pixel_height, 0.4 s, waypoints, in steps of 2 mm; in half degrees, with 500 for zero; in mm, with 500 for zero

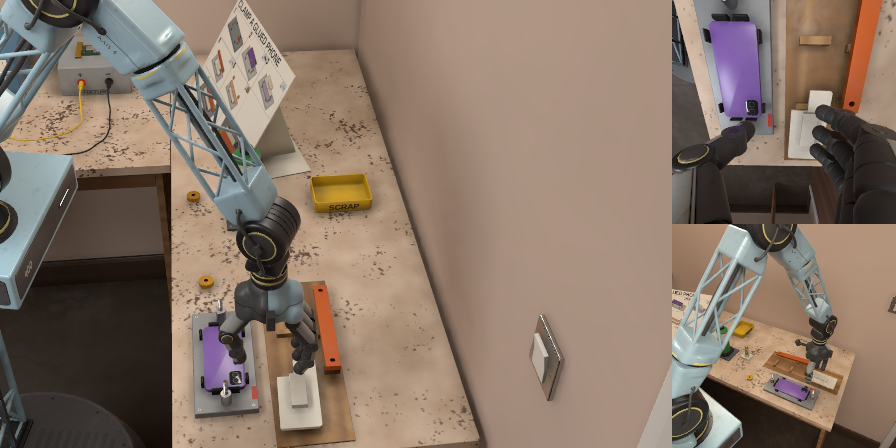R -72 1166 1056, -1 100 0, 99 1 10, 78, tips 0 -52 176, 30 49 178, 0 50 178, -30 50 178. Camera 2114, 2 64 77, 100 -4 0

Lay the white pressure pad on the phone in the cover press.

R297370469500500499499t500501500i500500500r500500500
